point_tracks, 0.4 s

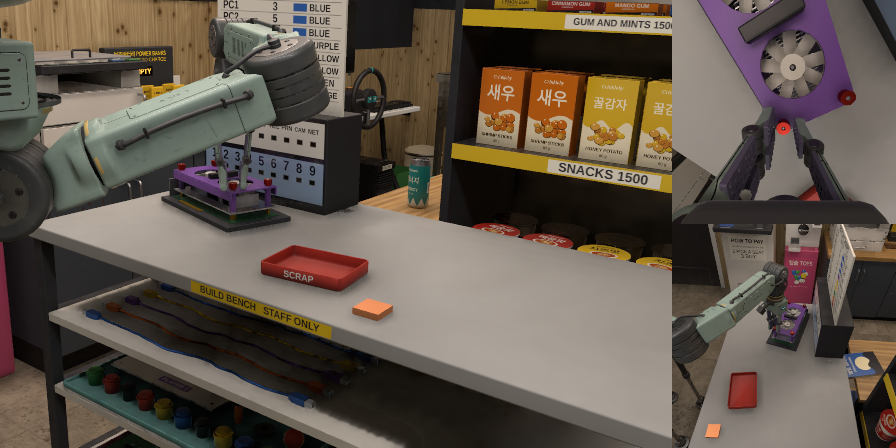R -185 -82 1332, -3 96 29, 98 -2 20, 22. Base. Camera 400, 4 -96 -29
0: (231.8, 110.7, 1.297)
1: (220.5, 177.5, 1.328)
2: (243.7, 177.2, 1.336)
base: (0.000, 0.000, 0.000)

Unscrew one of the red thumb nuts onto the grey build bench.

0: (231.5, 110.6, 1.297)
1: (224.9, 175.2, 1.345)
2: (239.1, 179.5, 1.317)
